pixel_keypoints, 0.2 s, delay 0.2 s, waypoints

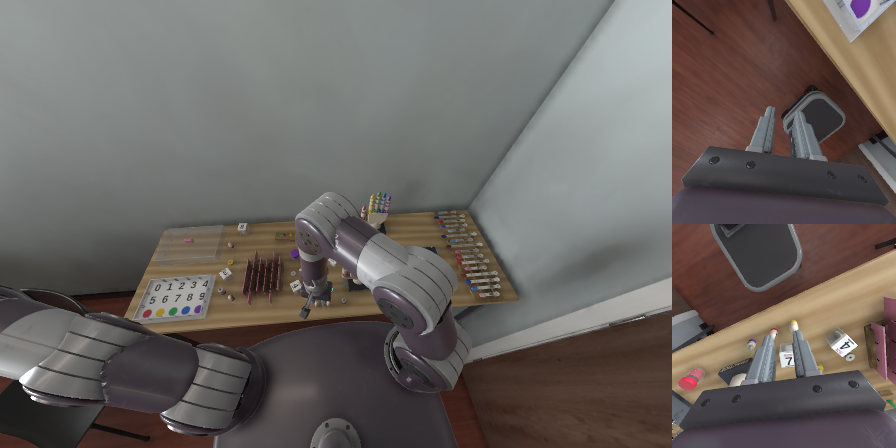R -60 268 790, 0 61 79, -99 -12 10, 26. L -506 410 670, 0 61 79, 78 -49 38, 26. Base. Camera 903, 0 -61 -79

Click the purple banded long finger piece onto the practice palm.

R480592500489613500476610501 L304694501 B500523369
